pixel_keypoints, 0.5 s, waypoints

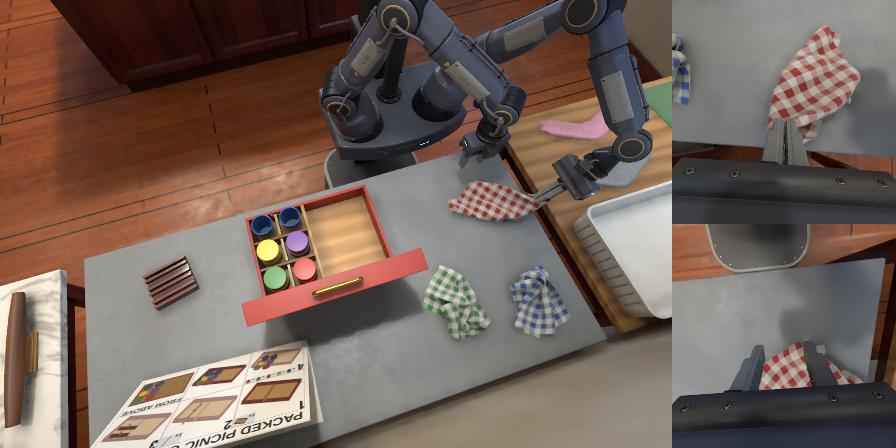R 387 -180 968, 1 38 93, 96 -27 10, 44. L 559 -73 928, -50 47 73, -30 -88 37, 2. Base. Camera 1730, -2 -38 -93

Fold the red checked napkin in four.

R658370515632411514649410508 L746421501700456499702462502 B500500501
